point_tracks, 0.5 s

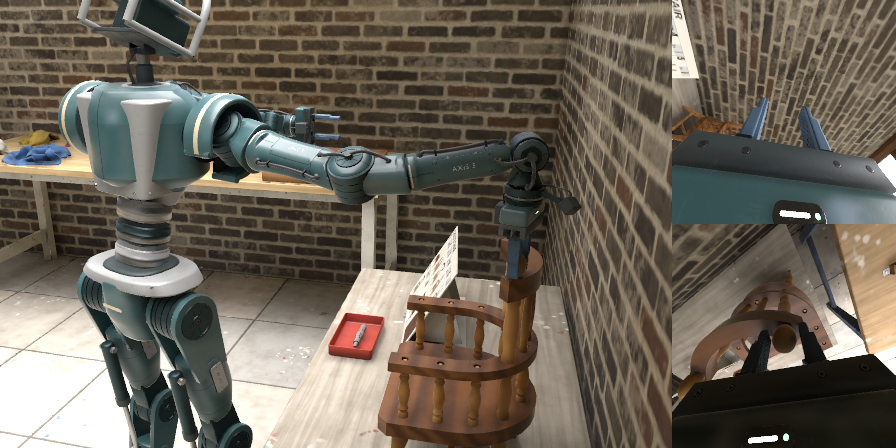R 325 76 1145, 0 95 32, -53 28 -80, 40. L 0 -286 1903, 96 9 -28, 0 -95 -32, 44. Base. Camera 965, 0 -95 -32
0: (522.5, 201.5, 1.107)
1: (521.4, 260.3, 1.169)
2: (511.3, 271.4, 1.121)
10: (297.0, 124.8, 1.937)
11: (334.9, 116.0, 1.893)
12: (334.9, 137.4, 1.913)
base: (0.000, 0.000, 0.000)

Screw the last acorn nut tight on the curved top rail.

0: (522.3, 202.1, 1.107)
1: (519.2, 264.8, 1.152)
2: (513.4, 267.9, 1.139)
